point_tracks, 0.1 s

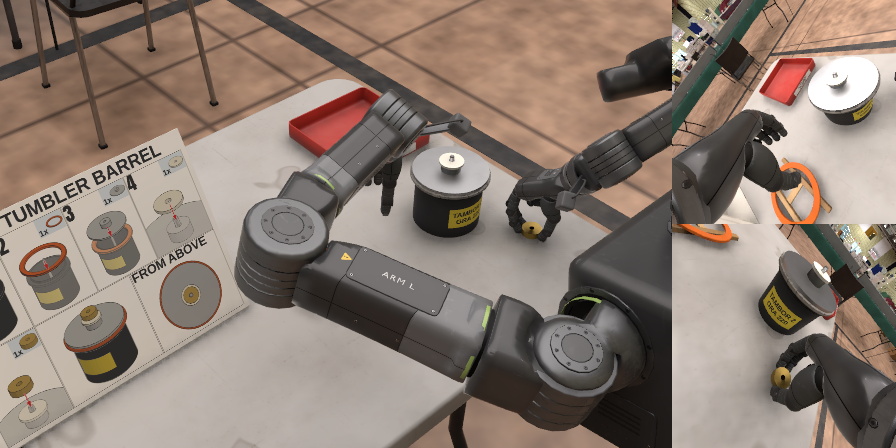R 333 8 1587, 2 73 68, -78 -42 47, 27, tips 15 24 124, 23 65 125, 6 66 125, -10 43 56, -22 42 51. L 69 -50 1447, -1 78 63, 20 62 -76, 60, tips 15 -9 125, 21 -84 125, 4 -85 125, -13 -85 122, -27 -87 109. Base. Camera 1062, 1 -75 -66
0: (538.8, 173.7, 1.505)
1: (541.5, 233.3, 1.576)
2: (517.7, 221.8, 1.598)
3: (0.015, 0.024, 0.124)
4: (0.023, 0.065, 0.125)
5: (0.006, 0.066, 0.125)
6: (-0.010, 0.043, 0.056)
7: (-0.022, 0.042, 0.051)
10: (382.4, 126.3, 1.372)
11: (385.2, 206.5, 1.417)
12: (373.1, 176.0, 1.478)
13: (0.015, -0.009, 0.125)
14: (0.021, -0.084, 0.125)
15: (0.004, -0.085, 0.125)
16: (-0.013, -0.085, 0.122)
17: (-0.027, -0.087, 0.109)
base: (0.000, 0.000, 0.000)

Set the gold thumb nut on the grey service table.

0: (538.5, 174.1, 1.506)
1: (537.3, 231.7, 1.580)
2: (521.2, 224.0, 1.595)
3: (0.016, 0.035, 0.122)
4: (0.022, 0.059, 0.123)
5: (0.006, 0.061, 0.123)
10: (382.4, 126.4, 1.372)
11: (385.2, 206.5, 1.417)
12: (373.2, 176.2, 1.478)
